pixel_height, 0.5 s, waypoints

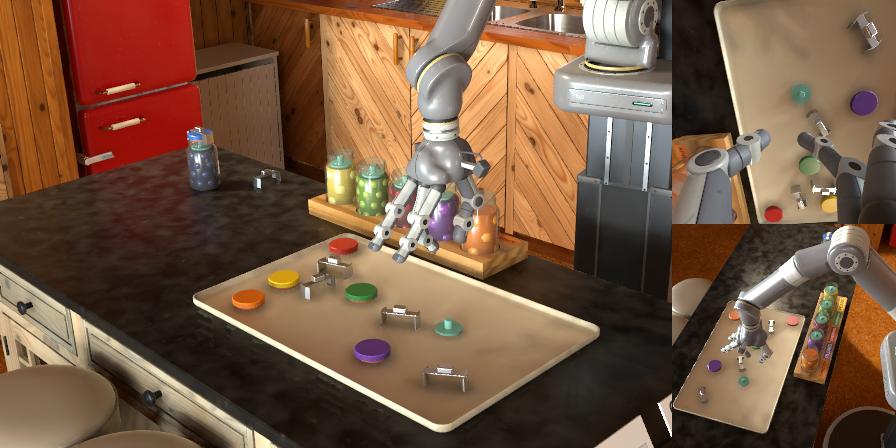R 155 665 1539, 3 100 -3, -82 1 -57, 36, tips 0 -30 176, 30 121 160, 0 29 178, -30 125 157. Base. Camera 816, -2 38 92, 100 5 0

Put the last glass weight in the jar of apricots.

R447282092503500503499t500500500i500504496m500500500r500500500 B500500500
